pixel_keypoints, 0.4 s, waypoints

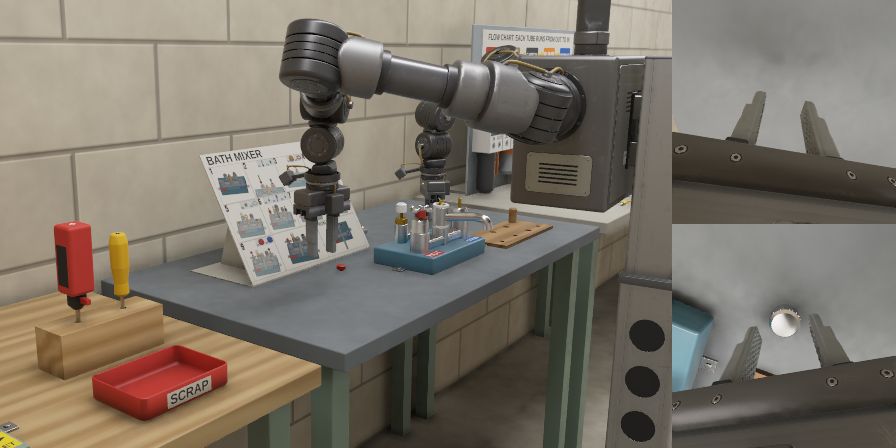R 254 -3 2052, 0 97 23, -7 -23 97, 52. L -28 48 1515, -1 97 23, 71 -15 68, 39. Base. Camera 1304, 1 -98 -22

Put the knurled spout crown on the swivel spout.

R595443502596512503591503502 L485446500 B500500500
